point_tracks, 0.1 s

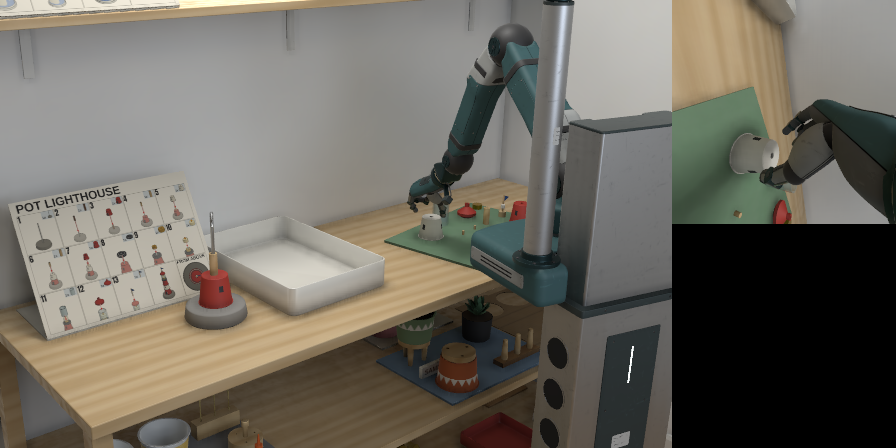R 253 -35 2329, 25 64 72, -87 -17 46, 44, tips 15 6 125, 15 87 126, 6 44 75. Base. Camera 833, 0 -94 -33
0: (419.5, 180.1, 2.243)
1: (438.4, 211.9, 2.315)
2: (416.8, 208.1, 2.344)
3: (0.015, 0.006, 0.125)
4: (0.015, 0.087, 0.126)
5: (0.006, 0.044, 0.075)
base: (0.000, 0.000, 0.000)

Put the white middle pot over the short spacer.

0: (420.4, 185.2, 2.255)
1: (439.3, 216.7, 2.326)
2: (417.9, 212.8, 2.356)
3: (0.015, 0.007, 0.125)
